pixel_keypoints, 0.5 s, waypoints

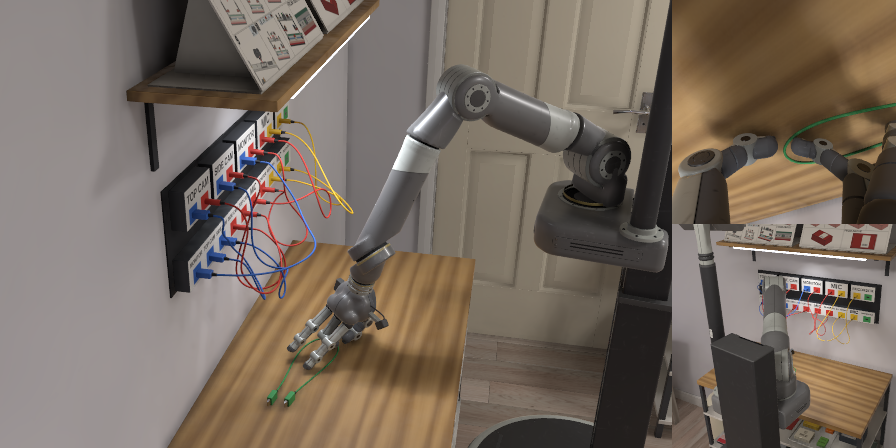R 9 282 1909, -25 80 55, -74 21 -64, 15, tips 0 -20 157, 30 125 157, 0 19 160, -30 125 157. Base. Camera 1852, 1 -91 -42

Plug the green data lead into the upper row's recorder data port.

R543603526538656525525664523t500496503i500501499m500500500r500500500 B500500500
